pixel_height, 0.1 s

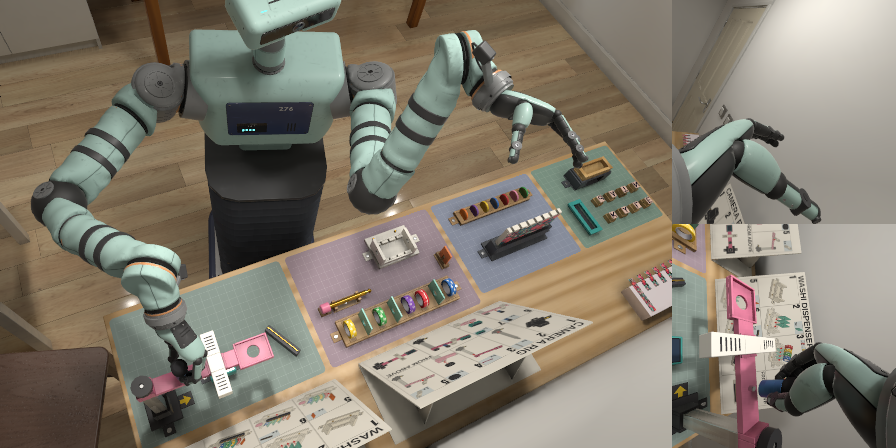R -145 902 198, -26 90 -34, 81 1 -59, 15, tips 12 26 105, 17 54 105, 3 54 105. L 369 513 416, 7 12 -99, -100 3 -7, 81, tips 13 10 103, 18 -89 104, 3 -89 105. Base. Camera 1172, 12 87 49, 99 -14 0

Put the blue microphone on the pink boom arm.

R180368265501500499485t502516495i500489496m500494498 B500500500
